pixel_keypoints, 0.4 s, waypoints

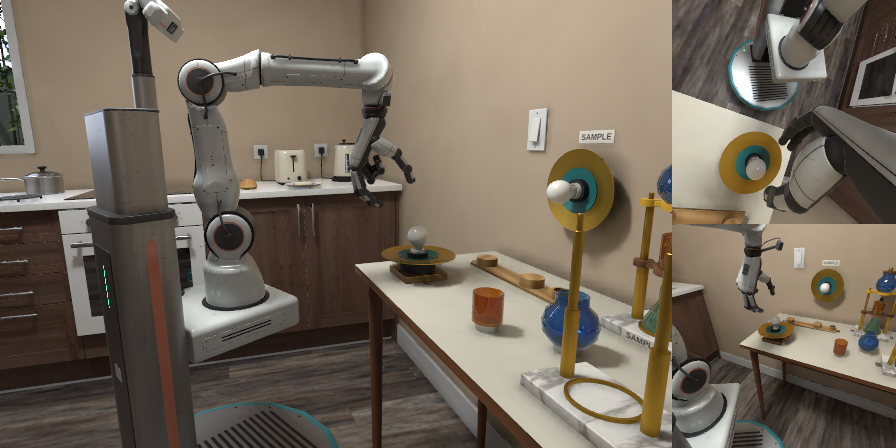R 151 -93 1094, 62 74 24, -78 58 24, 80, tips 21 16 176, 34 116 178, 9 117 177, -14 57 93, -30 56 84. Base. Camera 366, -3 -98 -19

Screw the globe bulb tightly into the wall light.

R527394500570430500539463500t500500500i500501500m500501500r500500500l501500500 B500500500
